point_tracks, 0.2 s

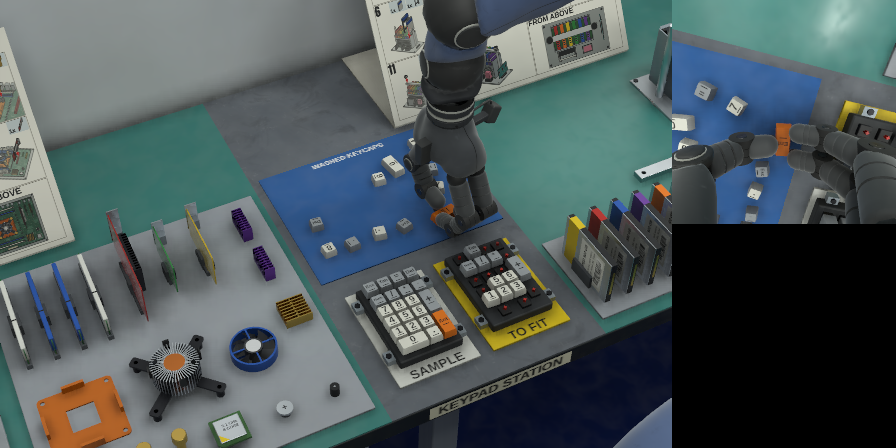R 149 -14 1532, 3 70 72, 57 58 -59, 10, tips 0 -18 158, 15 15 160, -15 15 160. Camera 1964, -3 -70 -72
0: (447.3, 147.2, 1.446)
1: (437.1, 206.3, 1.541)
2: (450.9, 218.8, 1.523)
3: (0.000, -0.018, 0.158)
4: (0.015, 0.015, 0.160)
5: (-0.015, 0.015, 0.160)

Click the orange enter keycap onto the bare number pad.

0: (449.8, 139.7, 1.431)
1: (442.0, 201.9, 1.523)
2: (450.7, 210.5, 1.511)
3: (0.000, -0.014, 0.156)
4: (0.015, 0.011, 0.159)
5: (-0.015, 0.013, 0.159)
